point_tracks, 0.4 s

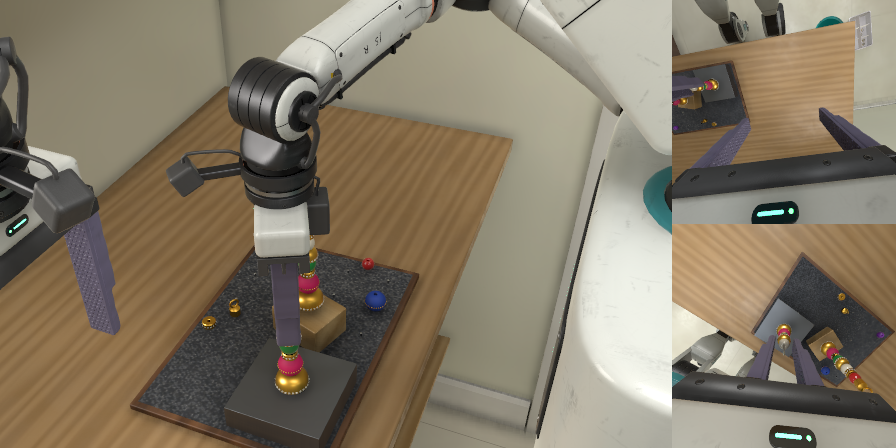R -51 101 775, 1 80 60, -8 -60 80, 32. L -220 116 554, 1 80 60, -39 56 -73, 128. Base. Camera 692, -1 -80 -60
0: (281.2, 228.7, 0.702)
1: (287.7, 336.6, 0.754)
2: (286.0, 301.8, 0.795)
10: (0.4, 254.0, 0.482)
11: (-28.9, 453.5, 0.500)
12: (105.7, 313.4, 0.608)
base: (0.000, 0.000, 0.000)

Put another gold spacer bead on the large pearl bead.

0: (274.5, 185.0, 0.678)
1: (281.9, 299.6, 0.729)
2: (280.1, 265.8, 0.771)
10: (0.6, 253.9, 0.482)
11: (-28.6, 453.4, 0.500)
12: (105.9, 313.3, 0.608)
